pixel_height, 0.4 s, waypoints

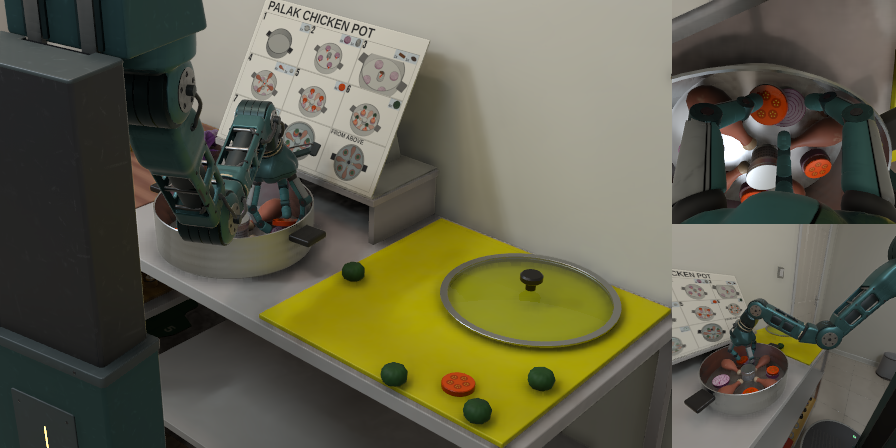R -93 938 1848, 18 98 -7, -6 -6 -100, 57, tips 0 -37 152, 32 18 153, -32 18 153. Base. Camera 978, 0 46 89, 100 -1 0

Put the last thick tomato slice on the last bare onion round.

R282212055500500500501t500500500i500500500m500500500
